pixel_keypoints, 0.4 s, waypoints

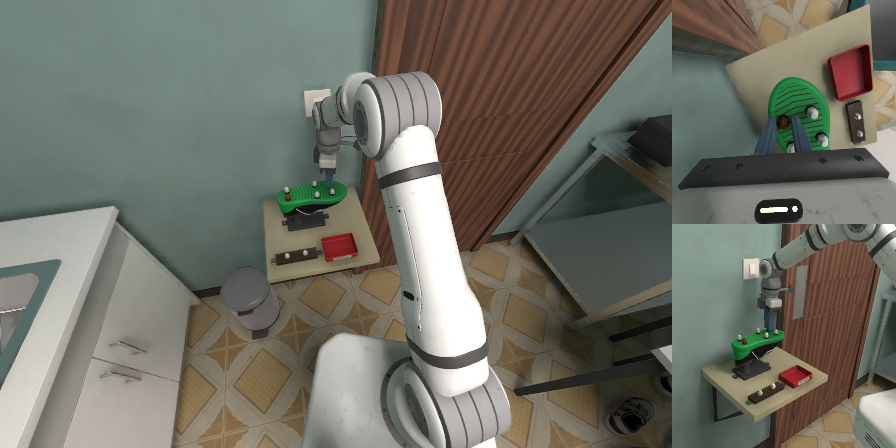R -21 -143 857, 0 62 78, -6 78 -62, 21. Camera 749, 0 -61 -79

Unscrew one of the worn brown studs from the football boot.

R492387500493429495492438505
